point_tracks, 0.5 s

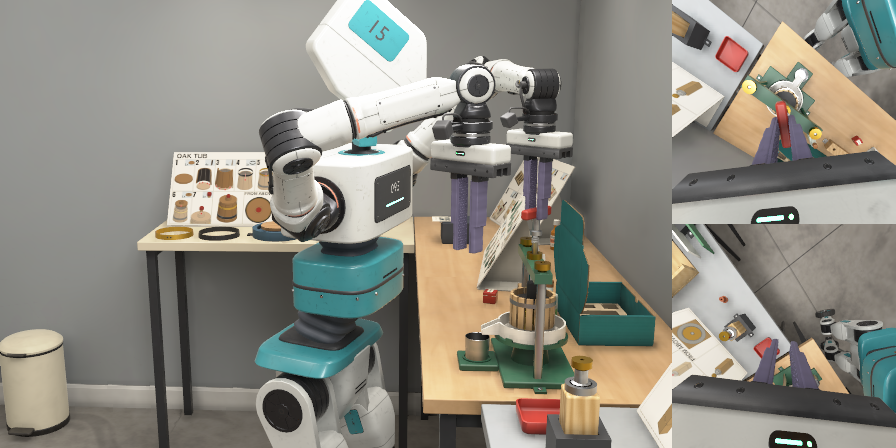R 217 32 1328, 1 98 21, -67 -15 73, 22. L 410 -23 1647, 2 98 22, -64 -16 75, 17. Base. Camera 679, -1 -98 -22
0: (468.6, 170.4, 1.303)
1: (476.9, 244.7, 1.313)
2: (457.0, 240.4, 1.343)
10: (537.4, 153.2, 1.621)
11: (527.6, 210.2, 1.661)
12: (542.8, 212.9, 1.633)
base: (0.000, 0.000, 0.000)

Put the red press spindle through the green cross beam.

0: (468.6, 170.4, 1.303)
1: (476.9, 244.6, 1.313)
2: (456.9, 240.4, 1.343)
10: (536.8, 164.3, 1.626)
11: (530.5, 221.5, 1.660)
12: (538.8, 223.0, 1.645)
